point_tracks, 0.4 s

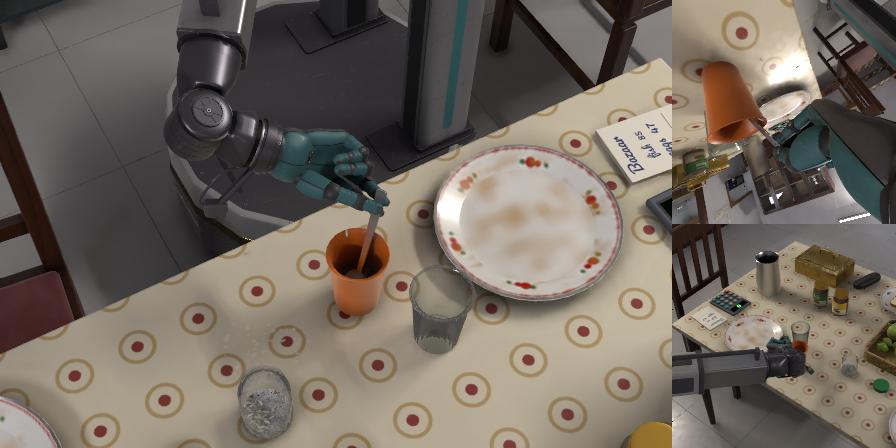R 46 -23 1339, 82 50 -28, 42 -19 89, 0, tips 15 43 122, 23 56 121, 7 52 123, -8 29 64, -17 31 57. Camera 1243, 0 -56 -83
0: (292.2, 155.7, 1.373)
1: (370.3, 205.4, 1.331)
2: (376.8, 202.5, 1.348)
3: (0.015, 0.043, 0.122)
4: (0.023, 0.056, 0.121)
5: (0.007, 0.052, 0.123)
6: (-0.008, 0.029, 0.064)
7: (-0.017, 0.031, 0.057)

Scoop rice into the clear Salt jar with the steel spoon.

0: (292.2, 155.7, 1.373)
1: (370.3, 205.5, 1.331)
2: (376.8, 202.6, 1.348)
3: (0.020, 0.085, 0.091)
4: (0.021, 0.042, 0.116)
5: (0.003, 0.026, 0.104)
6: (-0.008, 0.029, 0.063)
7: (-0.016, 0.031, 0.058)
